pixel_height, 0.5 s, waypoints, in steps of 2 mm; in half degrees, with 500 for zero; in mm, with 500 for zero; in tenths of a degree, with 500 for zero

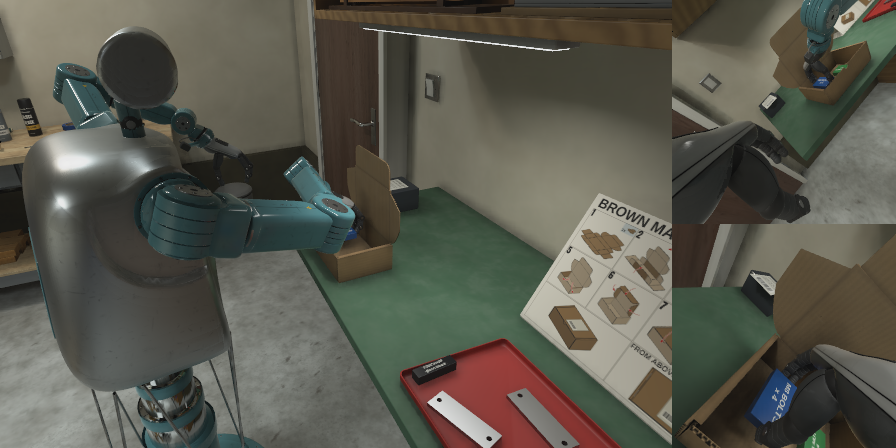R -15 594 1116, 1 100 -1, 93 0 37, 70, tips 16 5 124, 21 89 125, 4 89 126. L -337 492 1289, 5 100 1, -98 5 -18, 60, tips 15 -10 124, 21 -84 125, 4 -85 125. Base. Camera 1496, -2 46 89, 100 5 0

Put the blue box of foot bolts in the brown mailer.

R341240435501500501485t500512500i499493500m500495499 L233179502t499500500
